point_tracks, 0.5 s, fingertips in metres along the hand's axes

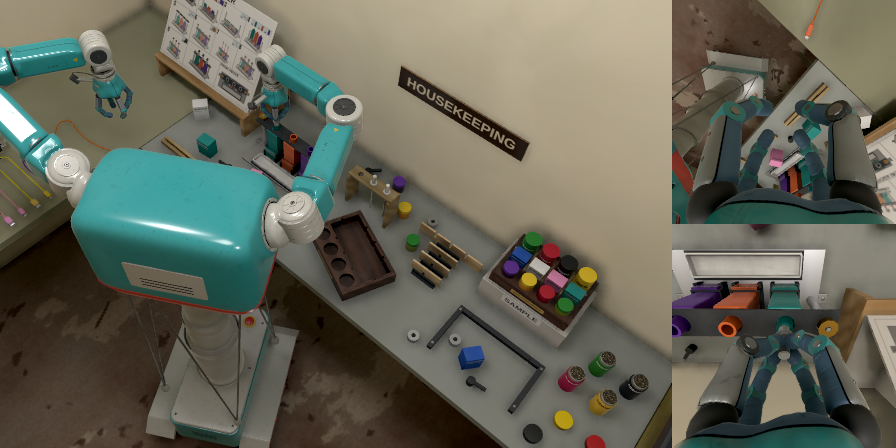R -180 -326 1857, -2 55 84, -6 -84 54, 5, tips 0 -9 123, 9 0 123, 0 9 124, -9 0 123. L -611 -320 1725, -3 57 82, -67 -63 41, 35, tips 0 24 123, 24 0 123, 0 -24 123, -24 0 123. Base. Camera 1545, 4 -56 -83
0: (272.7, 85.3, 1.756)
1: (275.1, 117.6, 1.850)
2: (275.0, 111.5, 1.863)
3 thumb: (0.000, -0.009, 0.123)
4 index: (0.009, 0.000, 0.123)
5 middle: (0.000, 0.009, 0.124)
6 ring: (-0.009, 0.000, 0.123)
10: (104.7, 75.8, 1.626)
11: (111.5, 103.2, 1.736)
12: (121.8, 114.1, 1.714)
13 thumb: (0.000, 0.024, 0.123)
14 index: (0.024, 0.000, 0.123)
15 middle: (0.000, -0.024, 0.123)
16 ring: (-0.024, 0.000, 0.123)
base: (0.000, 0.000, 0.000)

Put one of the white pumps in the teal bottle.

0: (273.0, 88.5, 1.767)
1: (275.4, 119.9, 1.862)
2: (275.4, 115.0, 1.873)
3 thumb: (0.001, 0.010, 0.110)
4 index: (-0.010, 0.002, 0.112)
5 middle: (0.002, -0.019, 0.102)
6 ring: (0.014, 0.002, 0.107)
10: (104.7, 75.8, 1.626)
11: (111.5, 103.2, 1.736)
12: (121.7, 114.0, 1.714)
